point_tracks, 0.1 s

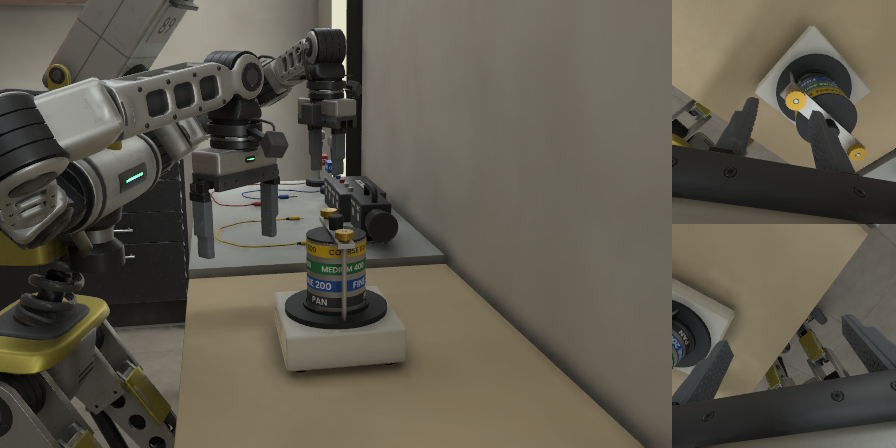R -128 18 885, 0 97 26, -57 21 -79, 110. L -17 -105 1215, 0 97 26, 64 19 -74, 50. Base. Camera 1298, 0 -97 -26
0: (234.6, 146.0, 0.855)
1: (270.1, 225.8, 0.937)
2: (202.4, 248.4, 0.834)
10: (325.3, 97.7, 1.184)
11: (338.3, 167.4, 1.188)
12: (313.8, 162.4, 1.241)
base: (0.000, 0.000, 0.000)

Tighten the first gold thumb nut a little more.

0: (234.5, 146.0, 0.855)
1: (269.9, 225.8, 0.937)
2: (202.3, 248.3, 0.834)
10: (326.6, 102.1, 1.165)
11: (344.0, 172.1, 1.176)
12: (311.4, 168.5, 1.214)
